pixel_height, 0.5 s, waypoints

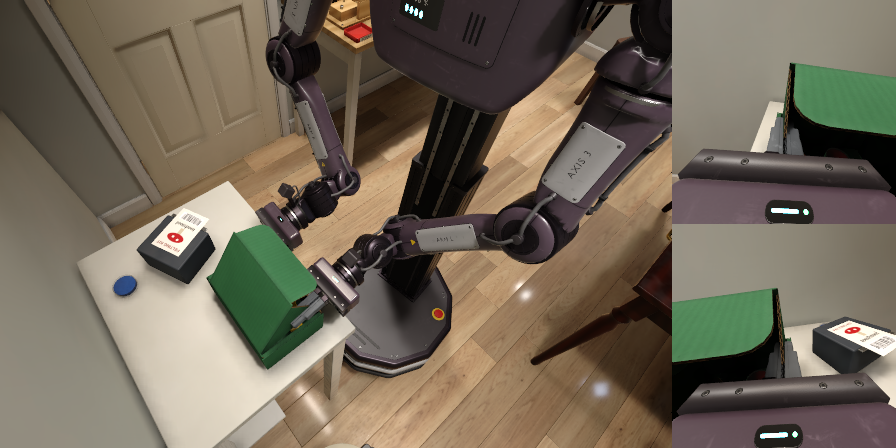R -183 688 390, -78 14 -60, -61 3 80, 2. L -61 689 246, -74 15 -66, -67 -4 74, 2. Base. Camera 801, 2 83 56, 100 -3 0

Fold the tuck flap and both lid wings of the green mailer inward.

R244254102493500509498 L296318102491500509498 B500500500
